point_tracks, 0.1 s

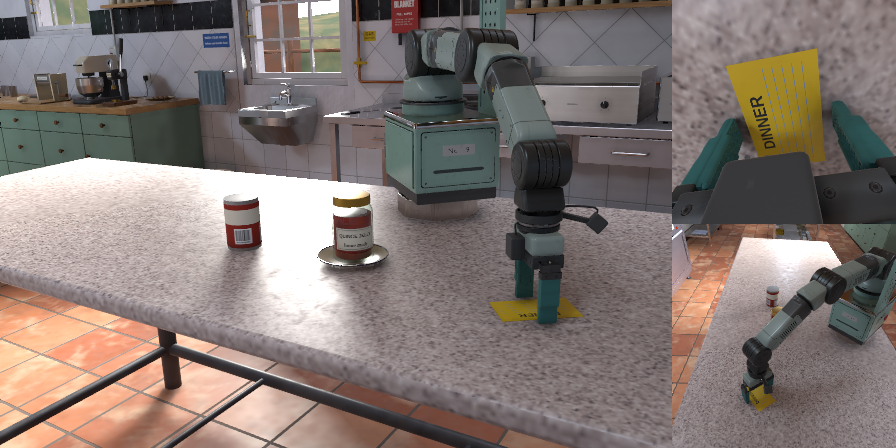R 317 124 1054, 5 96 28, -6 -28 96, 94. Camera 1353, -4 -96 -28
0: (537.1, 229.0, 1.021)
1: (547.2, 315.7, 1.000)
2: (522.2, 287.8, 1.109)

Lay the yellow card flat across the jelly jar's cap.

0: (537.0, 231.5, 1.022)
1: (547.1, 318.1, 1.001)
2: (522.1, 290.1, 1.110)
